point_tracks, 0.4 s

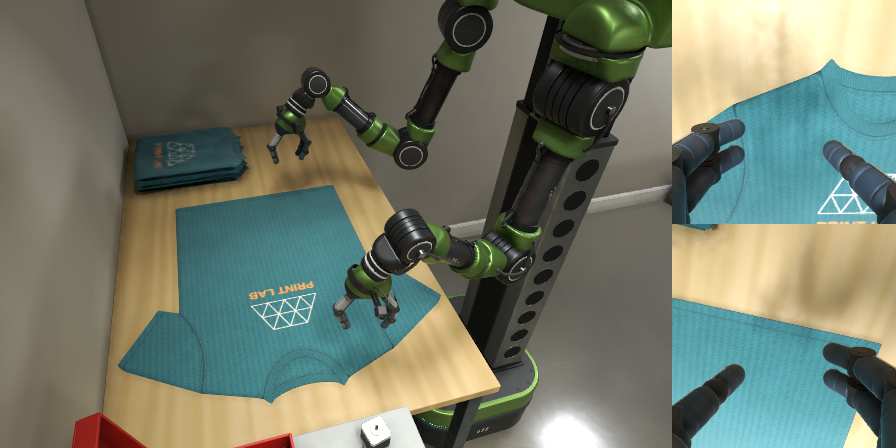R -142 -202 1412, -12 73 67, 84 -29 47, 61, tips 0 -40 146, 12 39 147, -12 39 147. L 61 200 984, -1 77 64, -98 10 -14, 61, tips 0 40 145, 12 -39 147, -12 -39 147. Base. Camera 1716, 1 -77 -64
0: (289.6, 119.5, 1.332)
1: (275.1, 158.1, 1.393)
2: (299.3, 152.0, 1.431)
3: (0.000, -0.040, 0.146)
4: (0.012, 0.039, 0.147)
5: (-0.012, 0.039, 0.147)
10: (367.4, 279.4, 0.907)
11: (345.1, 322.0, 0.978)
12: (383.4, 316.8, 0.990)
13: (0.000, 0.040, 0.145)
14: (0.012, -0.039, 0.147)
15: (-0.012, -0.039, 0.147)
base: (0.000, 0.000, 0.000)

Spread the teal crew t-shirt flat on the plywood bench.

0: (296.3, 136.3, 1.371)
1: (283.7, 173.6, 1.434)
2: (308.6, 168.0, 1.463)
10: (366.6, 291.9, 0.930)
11: (344.6, 332.7, 1.001)
12: (382.3, 327.5, 1.012)
